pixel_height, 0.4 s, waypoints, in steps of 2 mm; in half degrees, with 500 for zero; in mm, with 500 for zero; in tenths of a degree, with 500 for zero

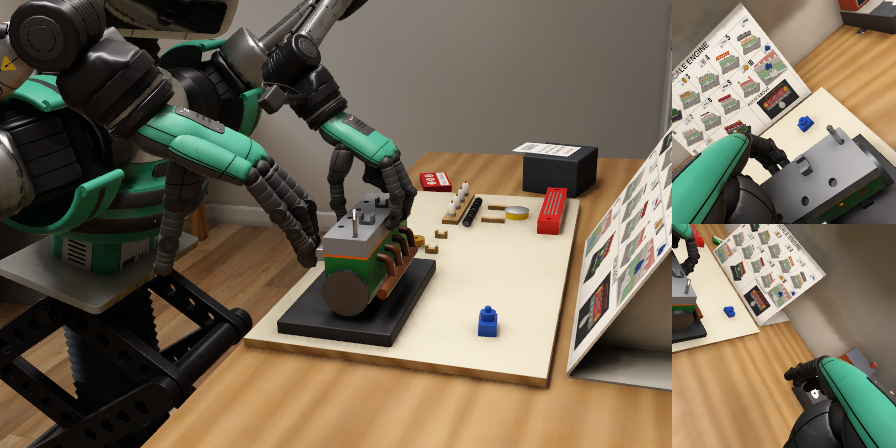R -99 229 583, 1 100 0, 99 -1 16, 96, tips 15 -12 123, 21 106 124, 4 106 125, -13 107 122, -28 104 102. L 25 320 922, -1 100 1, -94 -1 35, 54, tips 15 -11 124, 24 -80 125, 6 -80 126, -10 -43 55, -22 -42 51. Base. Camera 1256, -2 34 94, 100 6 0

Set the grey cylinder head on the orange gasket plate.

R233252514 L367199479500500500514t500507500i500493500m500492500r500502504l500502502
